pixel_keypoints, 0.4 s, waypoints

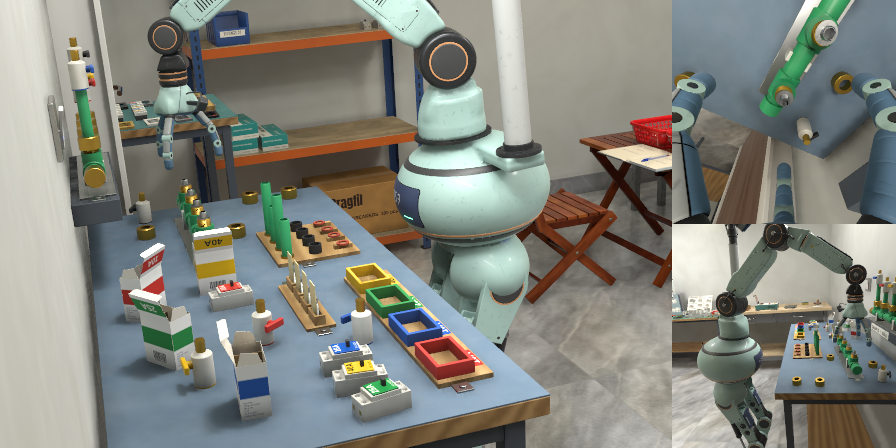R -328 -150 1920, 7 95 30, -96 15 -25, 135, tips 0 -76 148, 65 37 147, -65 38 147. Base. Camera 574, -8 -95 -30

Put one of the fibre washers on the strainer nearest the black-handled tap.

R359311490395390489337401493t500512499i483491499m515491499
